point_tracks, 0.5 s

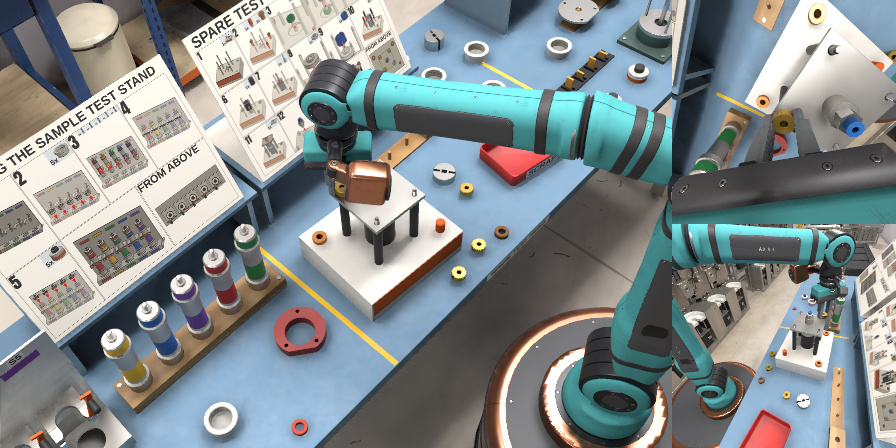R 11 -65 1312, 7 59 80, 100 0 -9, 24. Camera 1216, -7 -59 -80
0: (336.2, 139.7, 1.216)
1: (328.5, 186.3, 1.314)
2: (353.5, 186.1, 1.310)

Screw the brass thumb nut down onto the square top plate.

0: (335.8, 139.8, 1.216)
1: (338.7, 182.2, 1.318)
2: (343.1, 190.2, 1.306)
